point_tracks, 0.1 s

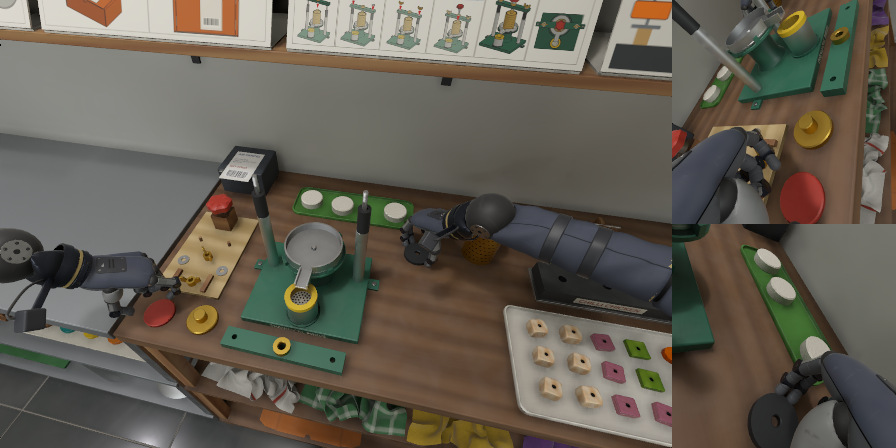R 181 58 710, -1 68 73, -47 -65 60, 53, tips 15 11 125, 24 78 125, 6 78 126, -10 40 62, -21 39 56. L -340 150 596, -1 69 73, -88 34 -33, 35, tips 15 -12 112, 15 -82 113, 6 -44 74, -10 -41 66, -21 -40 59. Base. Camera 571, 0 -69 -73
0: (428.8, 210.6, 0.622)
1: (427.5, 261.1, 0.688)
2: (407.0, 238.1, 0.732)
3: (0.015, 0.011, 0.125)
4: (0.024, 0.078, 0.125)
5: (0.006, 0.078, 0.126)
6: (-0.010, 0.040, 0.062)
7: (-0.021, 0.039, 0.056)
10: (120.3, 265.7, 0.508)
11: (135.0, 310.3, 0.587)
12: (167.1, 297.7, 0.605)
13: (0.015, -0.012, 0.112)
14: (0.015, -0.082, 0.113)
15: (0.006, -0.044, 0.074)
16: (-0.010, -0.041, 0.066)
17: (-0.021, -0.040, 0.059)
base: (0.000, 0.000, 0.000)

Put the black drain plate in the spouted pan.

0: (428.9, 210.3, 0.622)
1: (425.3, 258.3, 0.692)
2: (409.0, 240.0, 0.727)
3: (0.015, 0.017, 0.124)
4: (0.024, 0.075, 0.125)
5: (0.006, 0.074, 0.125)
6: (-0.010, 0.040, 0.060)
7: (-0.021, 0.039, 0.054)
10: (120.4, 265.7, 0.508)
11: (135.1, 310.2, 0.587)
12: (167.1, 297.7, 0.605)
15: (0.006, -0.044, 0.075)
